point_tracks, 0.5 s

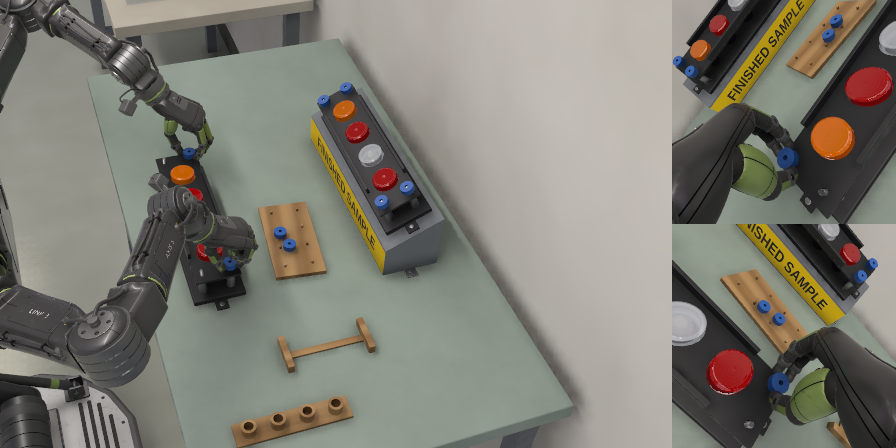R -195 70 1619, -5 72 70, 84 -35 42, 17, tips 15 31 124, 24 64 125, 6 62 125, -10 42 56, -22 42 51. L -309 -151 1841, -4 71 70, -100 -9 3, 18, tips 14 -32 124, 23 -65 125, 6 -64 125, -10 -43 56, -22 -41 51. Base. Camera 1261, 5 -72 -70
0: (226.3, 213.6, 1.535)
1: (219.9, 264.7, 1.611)
2: (237.7, 257.2, 1.626)
3: (0.015, 0.031, 0.124)
4: (0.024, 0.064, 0.125)
5: (0.006, 0.062, 0.125)
6: (-0.010, 0.042, 0.056)
7: (-0.022, 0.042, 0.051)
10: (182.8, 104.3, 1.757)
11: (178.3, 150.0, 1.841)
12: (196.2, 151.5, 1.840)
13: (0.014, -0.032, 0.124)
14: (0.023, -0.065, 0.125)
15: (0.006, -0.064, 0.125)
16: (-0.010, -0.043, 0.056)
17: (-0.022, -0.041, 0.051)
base: (0.000, 0.000, 0.000)

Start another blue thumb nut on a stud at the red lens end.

0: (226.2, 213.6, 1.535)
1: (222.7, 261.1, 1.618)
2: (234.3, 260.7, 1.620)
3: (0.019, 0.057, 0.114)
4: (0.021, 0.047, 0.119)
5: (0.006, 0.051, 0.121)
6: (-0.010, 0.043, 0.056)
10: (182.9, 104.3, 1.759)
11: (184.1, 148.3, 1.848)
12: (190.5, 153.1, 1.837)
13: (0.017, -0.055, 0.115)
14: (0.021, -0.049, 0.120)
15: (0.006, -0.051, 0.119)
16: (-0.010, -0.043, 0.055)
17: (-0.021, -0.041, 0.051)
